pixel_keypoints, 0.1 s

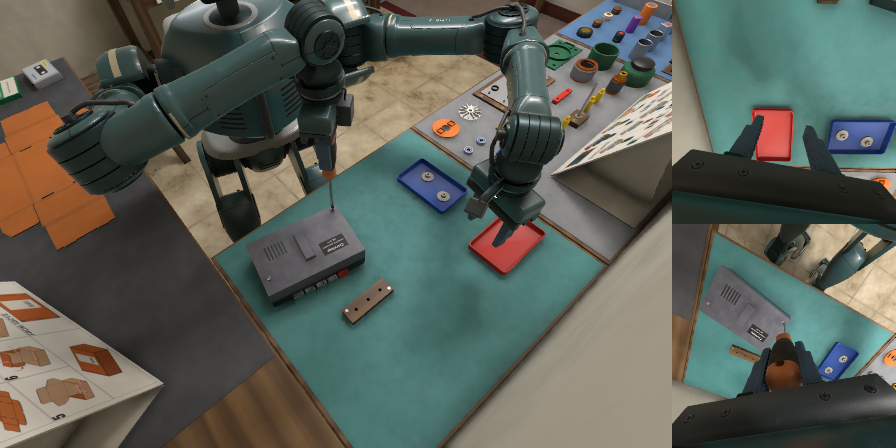R -14 -118 634, 6 57 82, 19 -81 55, 31. L 268 4 664, 6 56 83, -46 -72 52, 55. Base. Camera 676, -5 -56 -83

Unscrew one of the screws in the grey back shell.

R485303497488400513494389483 L671437499635480499663526499 B500500500
